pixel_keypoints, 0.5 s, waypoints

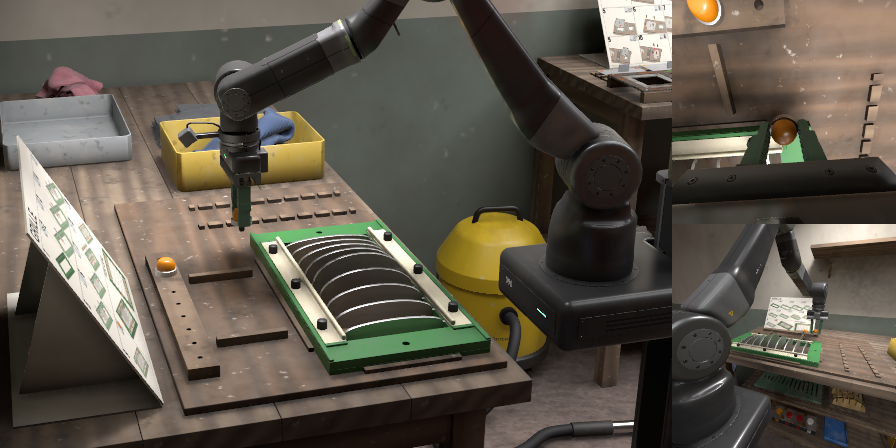R -161 -15 1903, -1 93 36, -29 -35 89, 34. Base. Camera 1625, 0 -93 -36

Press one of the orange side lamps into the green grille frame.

R469377525472478533469471517 B500500500
